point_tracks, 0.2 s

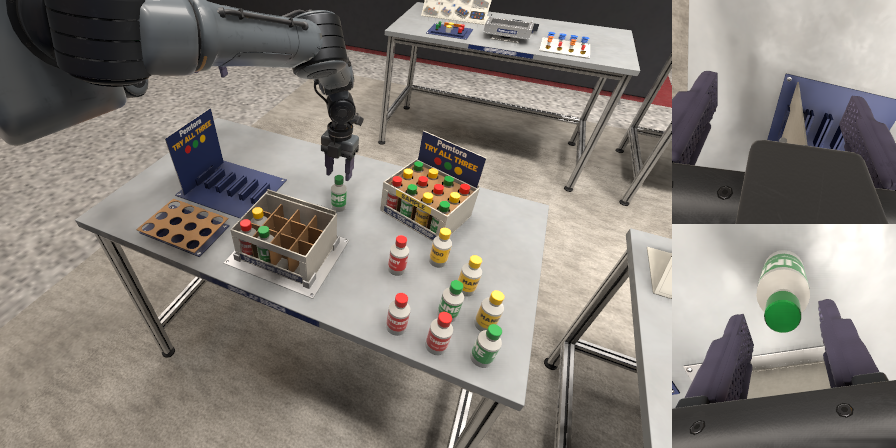R 9 -150 1172, -1 73 69, 91 30 -30, 50. L -414 -507 1324, 3 69 72, 93 24 -27, 94. Base. Camera 826, 1 -73 -68
0: (339.0, 135.5, 1.090)
1: (327.4, 168.4, 1.182)
2: (349.2, 174.7, 1.162)
10: (199.4, 31.7, 1.238)
11: (224.2, 71.7, 1.309)
12: (194.9, 67.0, 1.340)
base: (0.000, 0.000, 0.000)

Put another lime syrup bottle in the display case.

0: (339.0, 136.2, 1.091)
1: (327.6, 169.0, 1.185)
2: (349.4, 175.2, 1.163)
10: (199.5, 31.7, 1.238)
11: (224.3, 71.8, 1.309)
12: (195.0, 67.0, 1.340)
